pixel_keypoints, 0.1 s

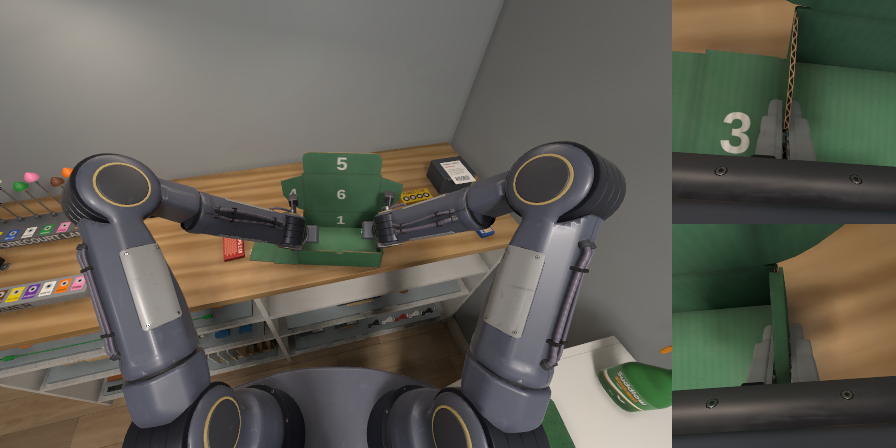R 128 27 814, 3 8 100, 100 3 -3, 9. L -101 38 820, 2 10 99, 100 2 -2, 3. Base. Head 0 50. Camera 673, 0 -64 -77

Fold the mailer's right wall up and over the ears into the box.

R547508501537512500543512501 L461515510469518509465518509 B500500500
